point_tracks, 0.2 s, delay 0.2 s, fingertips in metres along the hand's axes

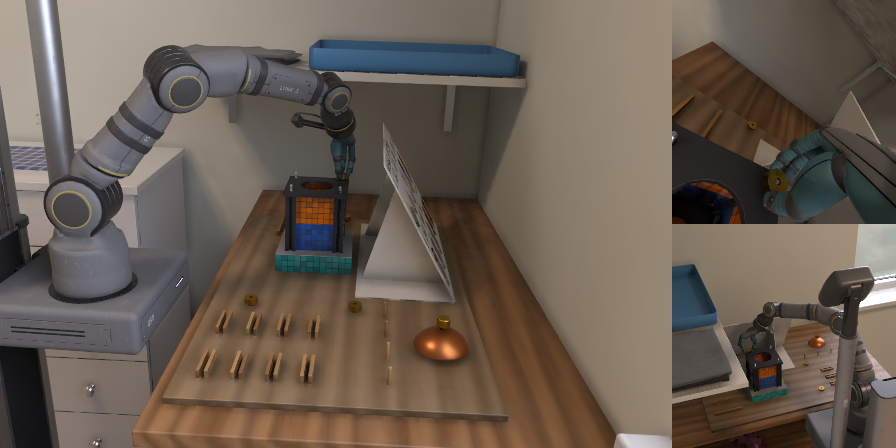R 13 -110 1335, -4 94 34, 40 -29 87, 17, tips 11 24 104, 21 54 106, 5 54 105. Base. Camera 1344, 3 -94 -34
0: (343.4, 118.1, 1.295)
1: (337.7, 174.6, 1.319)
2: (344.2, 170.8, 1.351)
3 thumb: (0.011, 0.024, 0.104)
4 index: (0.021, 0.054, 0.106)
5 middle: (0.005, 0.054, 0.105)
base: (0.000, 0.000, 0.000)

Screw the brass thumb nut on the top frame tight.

0: (342.8, 118.0, 1.294)
1: (337.0, 173.3, 1.329)
2: (344.7, 172.0, 1.341)
3 thumb: (0.016, 0.044, 0.097)
4 index: (0.018, 0.041, 0.102)
5 middle: (0.005, 0.044, 0.101)
